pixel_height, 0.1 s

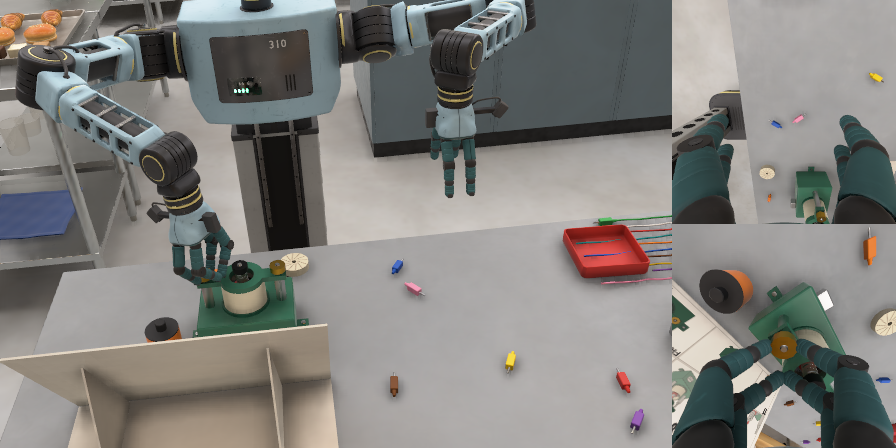R -259 736 930, 15 99 -8, 47 0 88, 21, tips 18 -19 130, 19 18 130, -19 5 126, -19 -6 126. L 169 649 1085, 0 100 0, 8 0 -100, 112, tips 19 66 131, 19 -66 131, -19 -66 131, -19 66 131. Base. Camera 885, -3 57 82, 100 6 0

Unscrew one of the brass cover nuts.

R212267150499426499485t500519492i500471485m500485491r500515491 L451169236500500500500 B500500500
